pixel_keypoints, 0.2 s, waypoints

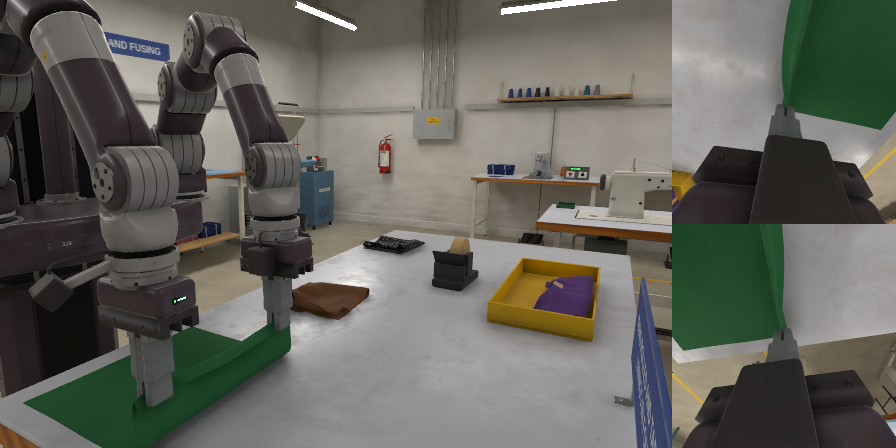R -193 176 499, 1 98 18, 87 7 -48, 2. L -84 140 686, 1 99 17, -88 -7 48, 2. Base. Camera 1195, 0 -98 -19

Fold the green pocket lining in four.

R264529569273681558283685562 L401487546404601539412603542 B500499500
